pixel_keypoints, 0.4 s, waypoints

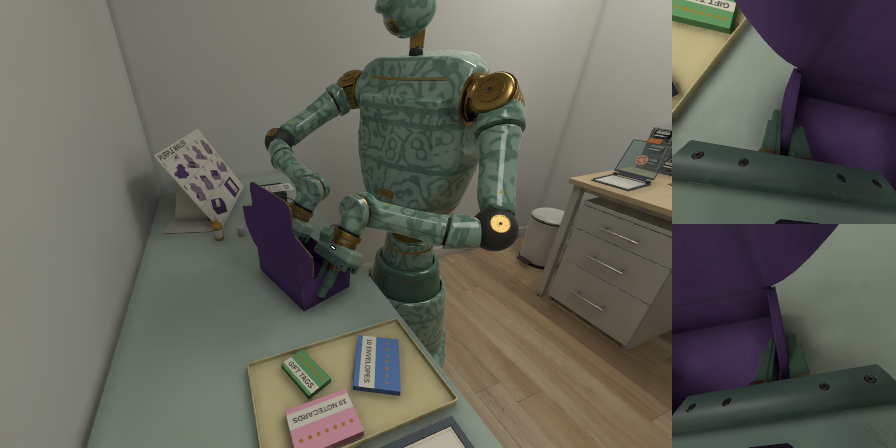R -164 86 880, -49 86 12, -64 -45 62, 13. L -37 155 741, -44 90 6, -64 -36 69, 9. Base. Camera 1314, -1 -89 -46

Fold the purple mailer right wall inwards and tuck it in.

R462494499443551507439544501 L504529503481595499486601506 B500500500
